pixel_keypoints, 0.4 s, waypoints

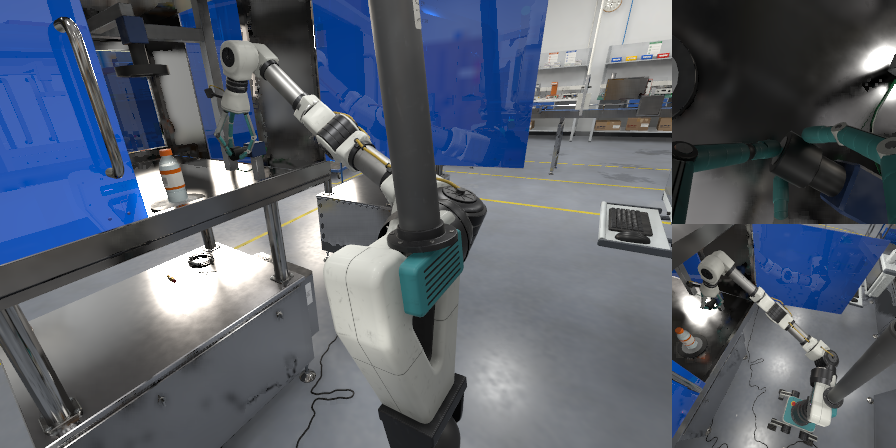R -335 -230 1061, -24 77 59, 61 -35 71, 32, tips 0 -10 195, 26 11 199, -27 12 199. Base. Camera 771, -7 -92 -38

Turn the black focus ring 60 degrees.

R399340499388396495404389503t500489502i505504500m495504500 B500501500
